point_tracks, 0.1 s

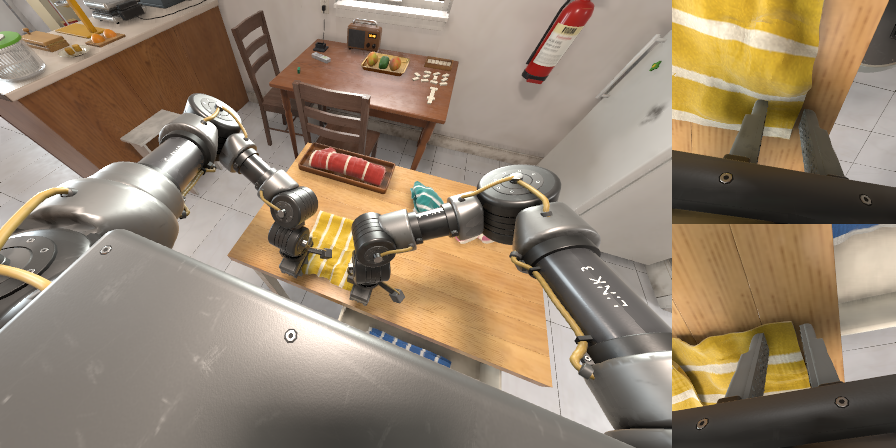R 77 194 661, 2 51 86, -37 80 -47, 31. L -106 134 699, 1 51 86, -37 80 -47, 31. Base. Camera 1520, 0 -54 -84
0: (365.1, 276.6, 0.558)
1: (363.7, 280.8, 0.673)
2: (358.3, 297.1, 0.649)
10: (294.7, 250.4, 0.596)
11: (297.3, 273.3, 0.687)
12: (304.5, 258.7, 0.711)
base: (0.000, 0.000, 0.000)

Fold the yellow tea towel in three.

0: (365.3, 277.2, 0.562)
1: (363.8, 281.3, 0.678)
2: (358.5, 297.4, 0.654)
10: (294.6, 251.2, 0.600)
11: (297.2, 273.8, 0.692)
12: (304.4, 259.3, 0.715)
